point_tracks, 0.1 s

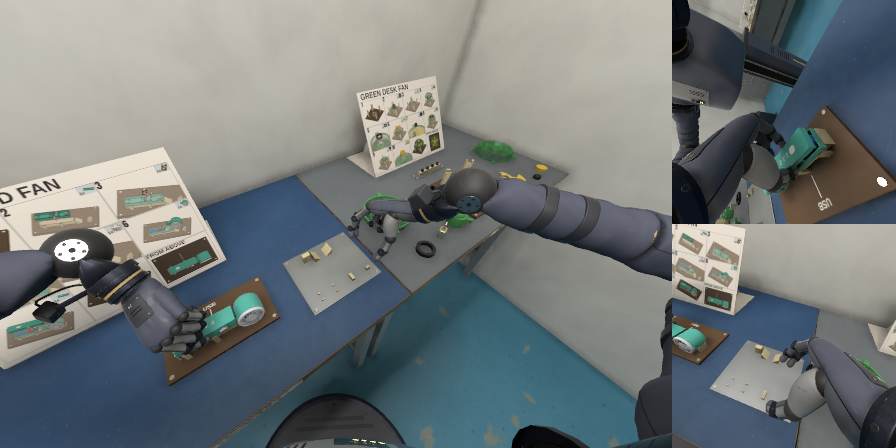R 65 42 492, -39 80 46, -57 -60 56, 62, tips 15 8 124, 24 85 125, 6 85 125, -10 40 66, -21 39 59. L -257 201 427, 37 44 82, -56 -60 58, 16, tips 15 -24 124, 15 -67 125, 7 -43 67, -9 -40 60, -21 -40 54. Base. Camera 503, 0 -70 -72
0: (391.9, 195.4, 0.437)
1: (377.2, 254.9, 0.469)
2: (352.9, 230.6, 0.515)
3: (0.015, 0.008, 0.124)
4: (0.024, 0.085, 0.125)
5: (0.006, 0.085, 0.125)
6: (-0.010, 0.040, 0.066)
7: (-0.021, 0.039, 0.059)
10: (129.6, 323.7, 0.329)
11: (198.3, 320.4, 0.437)
12: (202.3, 336.7, 0.416)
13: (0.015, -0.024, 0.124)
14: (0.015, -0.067, 0.125)
15: (0.007, -0.043, 0.067)
16: (-0.009, -0.040, 0.060)
17: (-0.021, -0.040, 0.054)
base: (0.000, 0.000, 0.000)

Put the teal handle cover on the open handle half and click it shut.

0: (392.0, 195.4, 0.437)
1: (377.2, 254.8, 0.469)
2: (353.0, 230.7, 0.515)
4: (0.024, 0.086, 0.125)
5: (0.006, 0.086, 0.125)
6: (-0.010, 0.041, 0.065)
10: (124.0, 321.2, 0.321)
11: (196.1, 321.7, 0.425)
12: (198.4, 331.5, 0.413)
13: (0.017, -0.052, 0.115)
14: (0.019, -0.040, 0.115)
15: (0.007, -0.043, 0.065)
16: (-0.010, -0.040, 0.058)
17: (-0.021, -0.040, 0.053)
